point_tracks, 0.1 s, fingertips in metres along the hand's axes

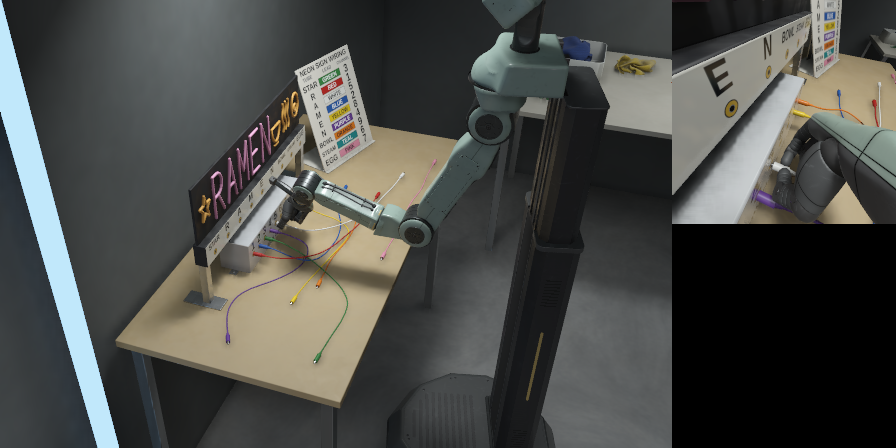R -171 5 2391, -48 75 46, 29 -36 89, 0, tips 21 42 129, 25 66 132, 8 54 76, -14 52 67. Base. Camera 2305, 0 -81 -59
0: (298.2, 195.7, 2.336)
1: (280.0, 225.7, 2.382)
2: (282.3, 223.5, 2.399)
3 thumb: (0.021, 0.042, 0.129)
4 index: (0.025, 0.066, 0.132)
5 middle: (0.008, 0.054, 0.076)
6 ring: (-0.014, 0.052, 0.067)
base: (0.000, 0.000, 0.000)

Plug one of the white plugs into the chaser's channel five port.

0: (296.7, 195.3, 2.336)
1: (278.5, 225.3, 2.382)
2: (280.7, 223.0, 2.400)
3 thumb: (0.027, 0.062, 0.118)
4 index: (0.029, 0.046, 0.118)
